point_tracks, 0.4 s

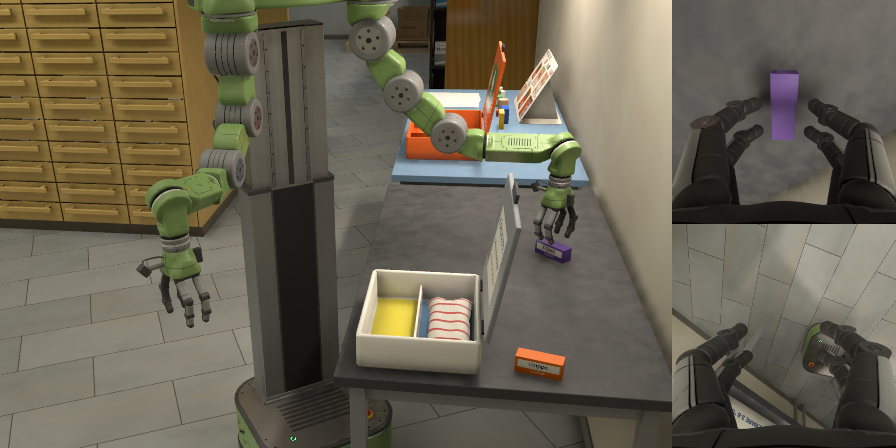R -324 191 1585, 8 94 33, -61 -22 76, 80, tips 18 -48 146, 18 48 146, -18 48 146, -18 -48 146. L 618 29 2065, 3 91 40, 82 -25 52, 51, tips 18 34 146, 18 -33 147, -18 -33 147, -18 33 147. Base. Camera 939, -3 -92 -40
0: (177.7, 259.7, 1.545)
1: (197.0, 317.9, 1.547)
2: (175.9, 303.7, 1.623)
3: (0.018, -0.048, 0.146)
4: (0.018, 0.048, 0.146)
5: (-0.018, 0.048, 0.146)
6: (-0.018, -0.048, 0.146)
10: (557.4, 194.0, 2.016)
11: (561.5, 230.1, 2.083)
12: (544.9, 236.7, 2.047)
13: (0.018, 0.034, 0.146)
14: (0.018, -0.033, 0.147)
15: (-0.018, -0.033, 0.147)
16: (-0.018, 0.033, 0.147)
base: (0.000, 0.000, 0.000)

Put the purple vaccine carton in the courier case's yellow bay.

0: (177.9, 259.8, 1.545)
1: (197.3, 318.0, 1.547)
2: (176.2, 303.8, 1.623)
10: (556.7, 205.5, 2.030)
11: (557.8, 242.4, 2.089)
12: (547.8, 246.5, 2.067)
13: (0.018, 0.019, 0.147)
14: (0.018, -0.018, 0.146)
15: (-0.018, -0.019, 0.147)
16: (-0.018, 0.019, 0.146)
